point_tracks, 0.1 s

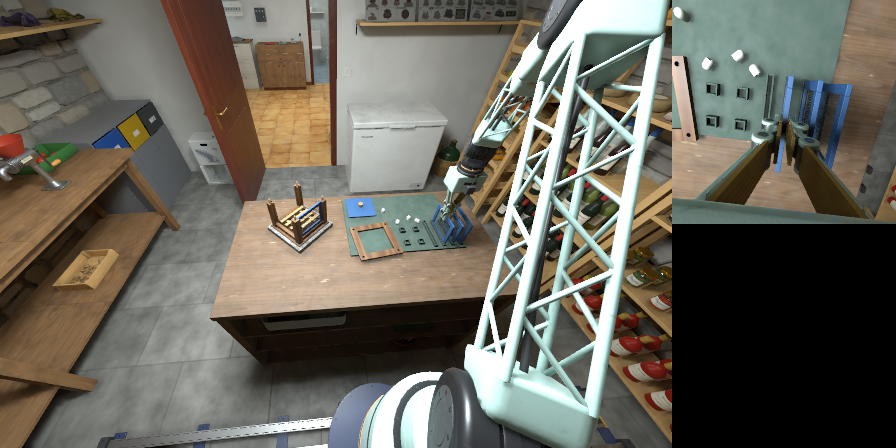R 512 -41 1038, 0 69 73, 100 -7 6, 6. Base. Head -5 47. Camera 1707, 0 -69 -73
0: (455.7, 193.9, 0.951)
1: (442.9, 214.4, 1.037)
2: (448.3, 214.0, 1.038)
base: (0.000, 0.000, 0.000)
head: (-0.080, 0.816)

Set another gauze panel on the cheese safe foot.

0: (457.4, 189.2, 0.933)
1: (444.8, 210.3, 1.019)
2: (449.2, 210.1, 1.020)
head: (-0.082, 0.816)
